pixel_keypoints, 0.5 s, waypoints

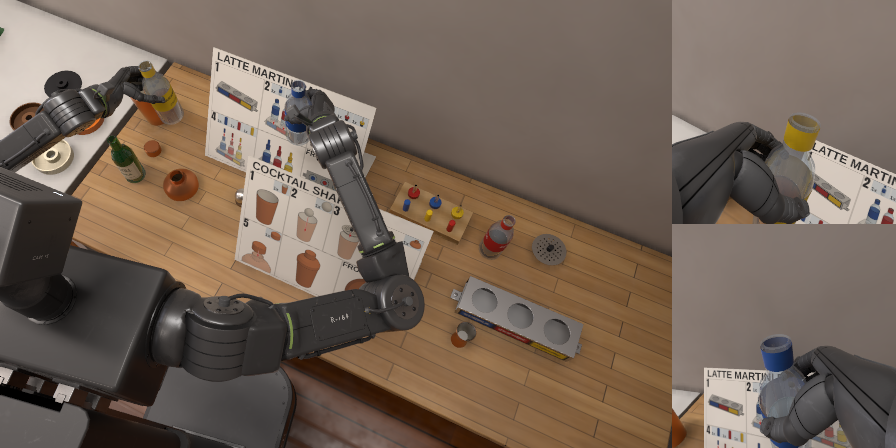R -82 -234 1094, -67 -7 74, 50 -78 37, 48, tips 13 14 104, 17 75 107, 3 75 106, -11 73 102, -23 74 92. L -382 -291 1151, 79 4 62, 27 87 -41, 48, tips 12 -9 105, 17 -69 105, 3 -71 105, -10 -69 102, -23 -66 92. Base. Camera 1243, 0 -42 -91

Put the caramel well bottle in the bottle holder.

R499320497453341500467314495t501528492i500494500m502483498r500496500l500500500 L262279498323311500320282495t503468492i500518497m501511498r500504500l500500500 B496415448
